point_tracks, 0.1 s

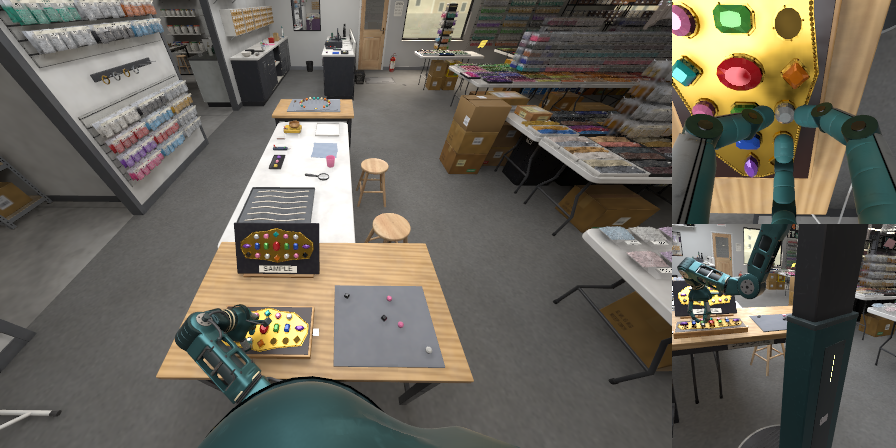R -287 366 723, 0 71 71, -49 62 -62, 22, tips 0 -19 152, 17 10 153, -17 10 152. Base. Head -19 45. Camera 833, 0 -71 -71
0: (234.2, 321.5, 0.638)
1: (250.7, 330.2, 0.736)
2: (241.1, 342.4, 0.710)
3: (0.000, -0.019, 0.152)
4: (0.017, 0.010, 0.153)
5: (-0.017, 0.010, 0.152)
base: (0.000, 0.000, 0.000)
head: (-0.339, 0.786)

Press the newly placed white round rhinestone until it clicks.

0: (234.2, 321.7, 0.639)
1: (249.9, 331.4, 0.735)
2: (242.1, 341.3, 0.714)
3: (0.000, -0.015, 0.152)
4: (0.013, 0.007, 0.153)
5: (-0.013, 0.008, 0.152)
